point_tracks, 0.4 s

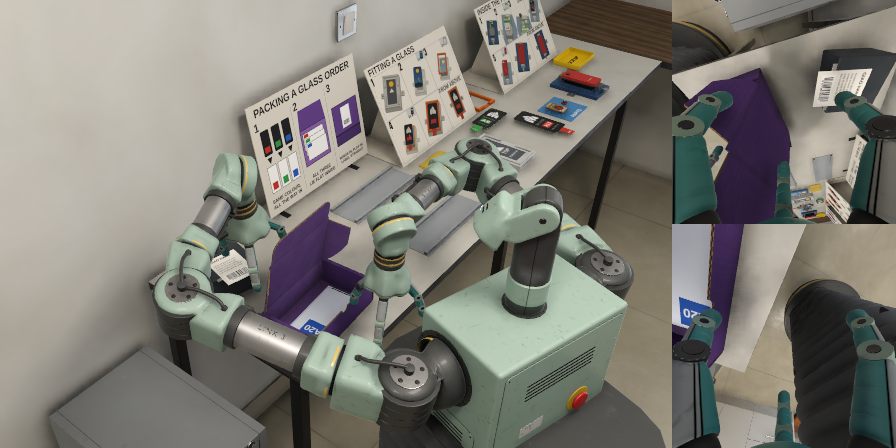R 99 192 1483, -2 80 60, 73 42 -54, 142, tips 0 -82 146, 71 41 147, -70 41 147. L -166 72 1505, 8 67 73, -92 -23 31, 124, tips 0 70 146, 61 -35 146, -60 -35 147. Base. Camera 1134, 0 -80 -60
0: (387.1, 272.5, 1.412)
1: (353.9, 298.7, 1.527)
2: (415.2, 337.7, 1.440)
3: (0.000, -0.082, 0.146)
4: (0.071, 0.041, 0.147)
5: (-0.070, 0.041, 0.147)
10: (244.2, 218.6, 1.417)
11: (223.5, 249.7, 1.527)
12: (285.7, 267.0, 1.482)
13: (0.000, 0.070, 0.146)
14: (0.061, -0.035, 0.146)
15: (-0.060, -0.035, 0.147)
base: (0.000, 0.000, 0.000)

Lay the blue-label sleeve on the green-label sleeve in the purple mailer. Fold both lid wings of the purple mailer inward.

0: (393.3, 228.7, 1.444)
1: (368.2, 248.9, 1.575)
2: (399.3, 300.5, 1.460)
5: (-0.071, 0.040, 0.147)
10: (245.3, 222.4, 1.411)
11: (224.9, 253.0, 1.523)
12: (287.4, 269.9, 1.478)
15: (-0.060, -0.036, 0.147)
